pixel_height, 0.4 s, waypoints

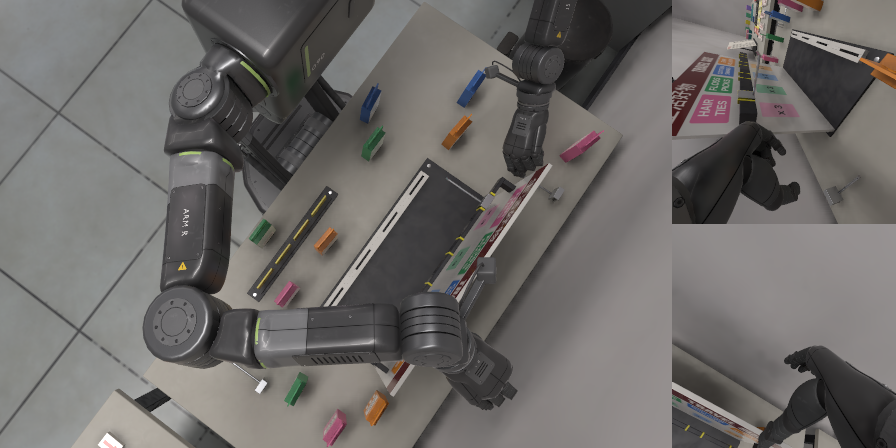R 203 831 -87, 0 100 0, 81 0 -59, 96, tips 15 -12 123, 21 106 124, 4 106 125, -13 107 122, -28 104 102. L 415 1135 285, 52 78 -36, 56 0 83, 28, tips 15 -17 124, 15 -76 125, 6 -43 74, -10 -41 66, -21 -39 60. Base. Camera 1302, 0 99 13, 100 0 0

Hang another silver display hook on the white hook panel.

R469354471500500500500 L556184071500499499499t500500500m500500499r500500500l500500500 B500500500
